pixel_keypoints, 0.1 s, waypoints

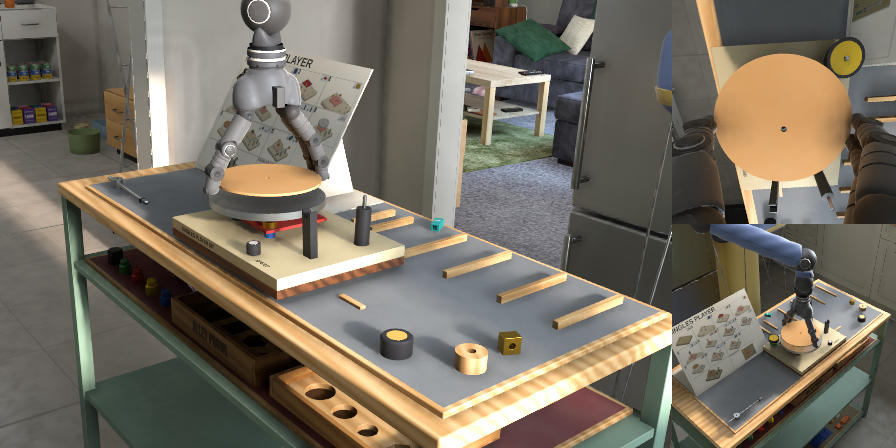R -111 -79 1319, -2 94 35, 86 -16 48, 152, tips 0 -97 174, 15 95 176, -15 95 176. Base. Camera 500, 3 -94 -33

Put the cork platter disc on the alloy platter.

R430321501t500508504i500493503m500495502 B500501500
